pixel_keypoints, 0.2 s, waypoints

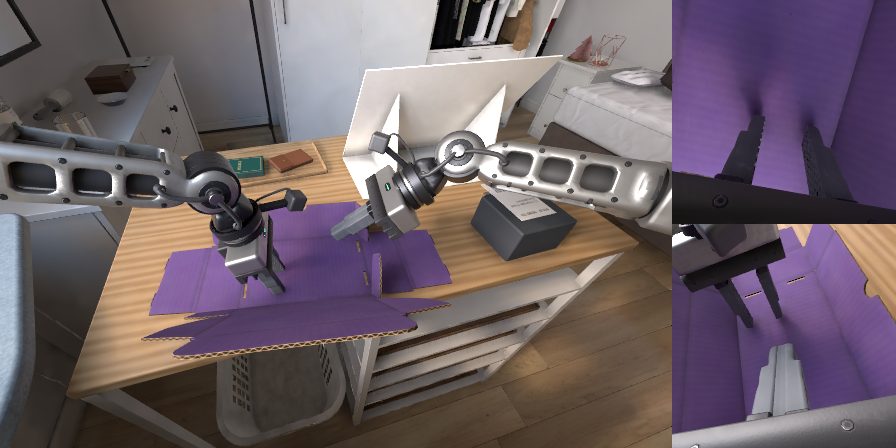R 7 12 469, -79 49 37, -5 -65 76, 0. L -101 90 488, 24 67 70, 14 69 -71, 34. Base. Head -8 44. Camera 1240, 0 -72 -69

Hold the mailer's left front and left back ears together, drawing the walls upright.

R567455517504517507503504505 L410518524442606517442564523 B500500500 E500500
